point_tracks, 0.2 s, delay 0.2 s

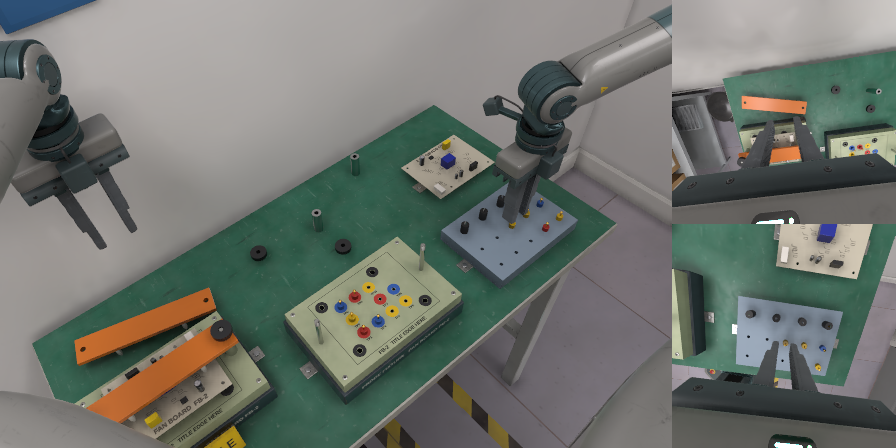R 326 -24 952, 7 64 77, 79 -50 35, 20. L -318 9 748, 7 63 77, 79 -51 34, 35. Base. Camera 819, -7 -63 -77
0: (528.7, 161.7, 0.860)
1: (507.1, 215.4, 0.945)
2: (522.1, 204.3, 0.959)
10: (73.9, 169.5, 0.656)
11: (130.2, 219.4, 0.758)
12: (93.7, 239.3, 0.739)
base: (0.000, 0.000, 0.000)

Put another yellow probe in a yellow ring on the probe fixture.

0: (525.8, 175.5, 0.888)
1: (505.2, 226.2, 0.974)
2: (519.8, 215.2, 0.988)
10: (73.5, 169.9, 0.656)
11: (129.8, 219.8, 0.758)
12: (93.4, 239.6, 0.739)
